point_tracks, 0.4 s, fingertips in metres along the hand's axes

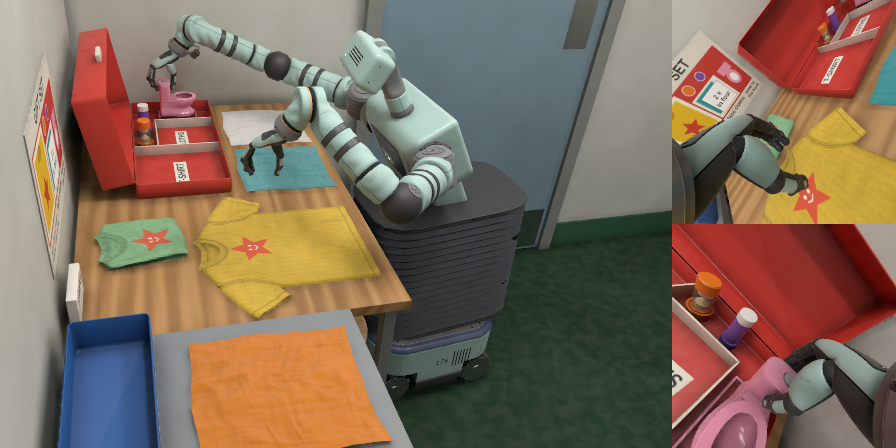R -534 -424 1994, -8 83 55, -96 9 -27, 30, tips 12 16 105, 17 58 105, 3 59 105. L -165 -124 1486, -7 83 55, 99 10 -3, 45, tips 13 -11 105, 18 -68 105, 4 -69 105. Base. Camera 1671, 7 -84 -55
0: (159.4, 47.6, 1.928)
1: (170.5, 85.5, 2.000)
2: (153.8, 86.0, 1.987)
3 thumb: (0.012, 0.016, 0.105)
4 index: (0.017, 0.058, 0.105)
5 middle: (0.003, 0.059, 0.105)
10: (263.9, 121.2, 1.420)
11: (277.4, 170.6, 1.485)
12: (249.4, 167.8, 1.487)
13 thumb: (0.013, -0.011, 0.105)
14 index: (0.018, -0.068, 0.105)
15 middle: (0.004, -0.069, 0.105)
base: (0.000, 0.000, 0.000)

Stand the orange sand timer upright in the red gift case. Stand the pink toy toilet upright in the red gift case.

0: (159.5, 49.9, 1.932)
1: (168.1, 87.7, 2.003)
2: (156.4, 88.1, 1.993)
3 thumb: (0.014, 0.034, 0.101)
4 index: (0.017, 0.047, 0.102)
5 middle: (0.003, 0.053, 0.103)
10: (263.9, 121.2, 1.420)
11: (277.5, 170.6, 1.485)
12: (249.4, 167.8, 1.487)
13 thumb: (0.013, -0.010, 0.104)
